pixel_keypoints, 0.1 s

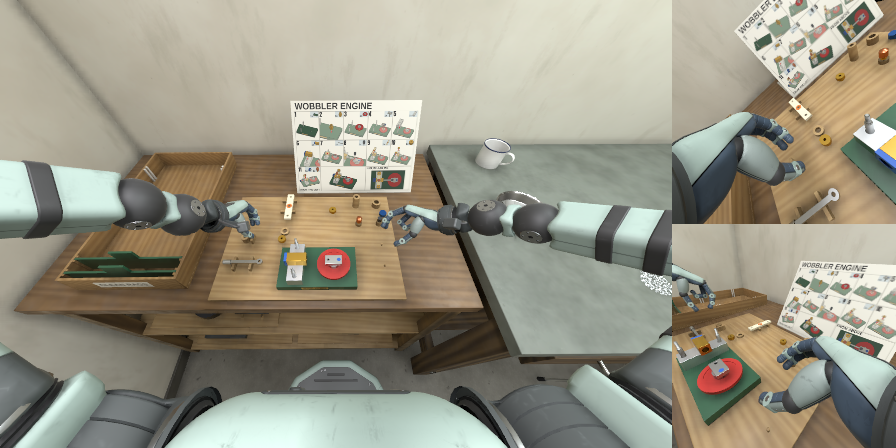R 138 23 554, -67 63 40, -36 -74 57, 44, tips 12 11 104, 20 68 105, 5 68 105, -8 34 55. L -212 11 570, 19 60 78, 0 80 -61, 26, tips 13 -20 104, 20 -58 105, 5 -59 105, -8 -34 56. Base. Head 0 53. Camera 595, 0 -60 -80

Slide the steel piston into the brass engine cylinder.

R595464499560526503549500496t500499500i500500500m500501500r500500500 L384477535404535528409509535t500501500i500500500m500500500r500500499 B500500500
